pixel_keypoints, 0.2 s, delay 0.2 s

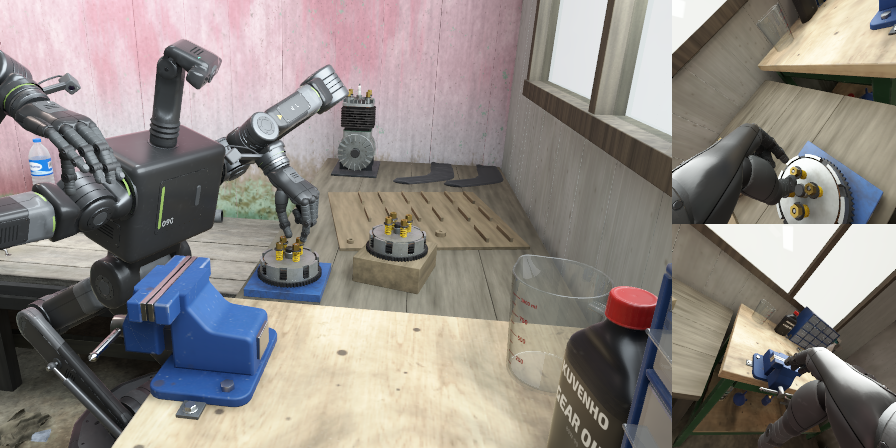R -374 -66 848, 28 95 17, 82 -15 -55, 96, tips 15 -12 123, 21 106 124, 4 106 125, -13 107 122, -28 104 102. L -84 20 1150, -2 94 34, -86 -19 47, 9, tips 15 -30 124, 15 -65 127, 6 -43 74, -10 -40 66, -21 -39 60. Base. Camera 541, 2 -94 -34

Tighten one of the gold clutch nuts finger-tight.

R229320501236445501280423501 L459443505453522505465526506i499500500m500500500r500500499l499500499 B500500500
